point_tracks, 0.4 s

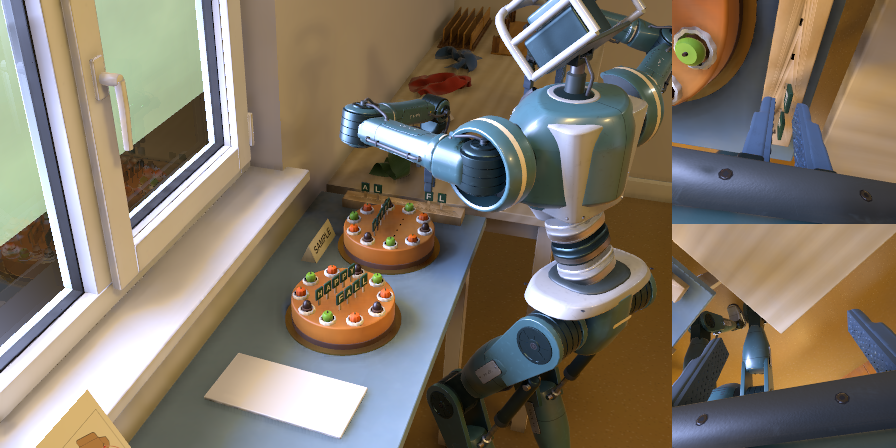R 527 -344 2061, 1 86 51, 78 -33 53, 110. L 239 -100 2066, 1 86 51, 34 -49 80, 18. Base. Camera 1070, -1 -86 -51
0: (548.6, 41.4, 1.999)
1: (525.8, 93.6, 2.026)
2: (558.9, 81.5, 2.095)
10: (431.2, 140.8, 2.005)
11: (430.6, 180.3, 2.082)
12: (427.0, 187.0, 2.051)
base: (0.000, 0.000, 0.000)

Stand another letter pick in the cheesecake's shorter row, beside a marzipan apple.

0: (548.6, 41.4, 1.999)
1: (525.9, 93.6, 2.026)
2: (559.0, 81.4, 2.095)
10: (430.6, 145.0, 2.012)
11: (430.0, 184.2, 2.090)
12: (426.4, 190.9, 2.059)
